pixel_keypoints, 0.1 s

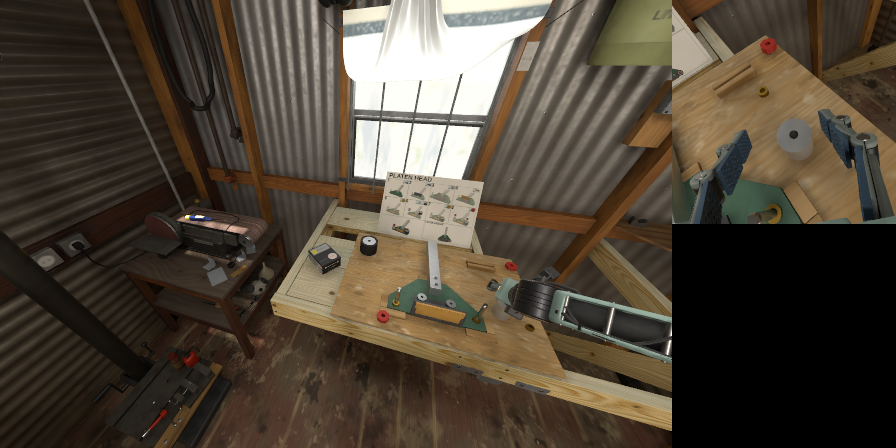R 527 217 676, 48 24 85, 75 39 -53, 84. Base. Camera 689, 0 -81 -58

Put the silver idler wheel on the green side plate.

R680608511654593508693623505 B500500500
